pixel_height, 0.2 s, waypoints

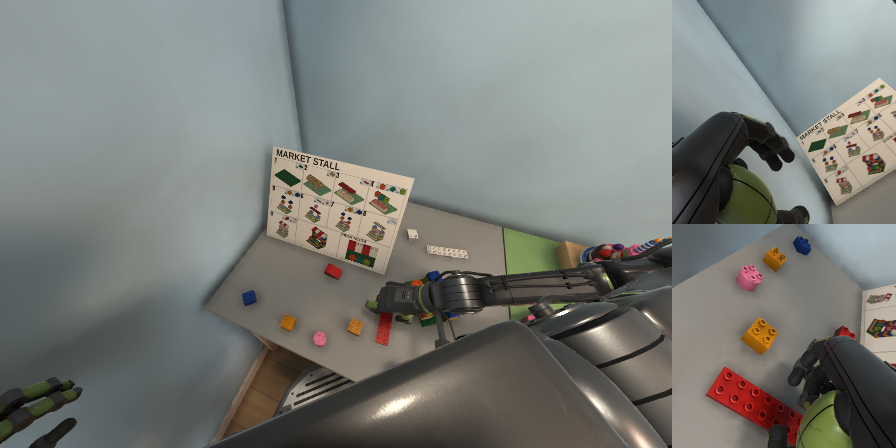R 134 612 188, -2 100 0, -95 -1 32, 25, tips 16 19 106, 16 75 107, 6 44 75, -10 40 66, -21 39 60. L -344 366 -5, 33 64 69, -29 77 -57, 42, tips 15 -18 124, 24 -76 126, 6 -75 125, -10 -40 66, -21 -39 59. Base. Head -19 51. Camera 637, 0 77 63, 100 0 0

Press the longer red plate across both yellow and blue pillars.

R386315024500500500499t500500500i500500500m500500499r500500500l500500500 L060412271t500500500i500499500m500500500r500500500l500500499 B500500500
